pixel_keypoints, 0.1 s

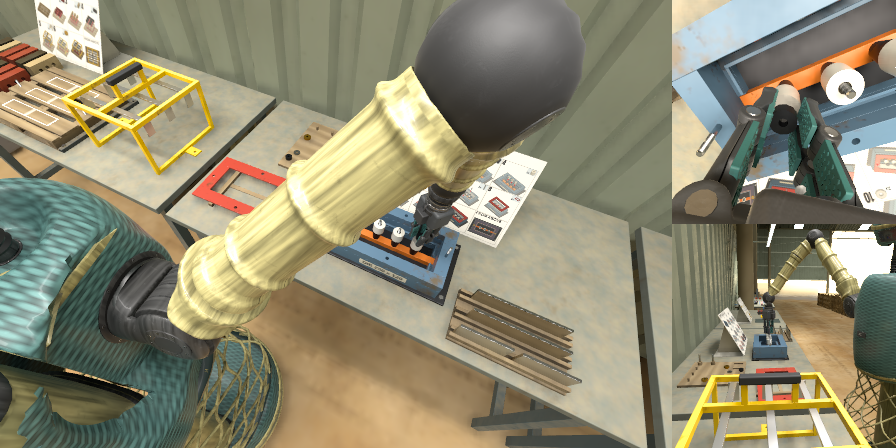R 246 32 889, -5 57 82, -40 -76 51, 23. Base. Camera 863, 5 -57 -82

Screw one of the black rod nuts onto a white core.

R596478503585520509582511496 B500500500
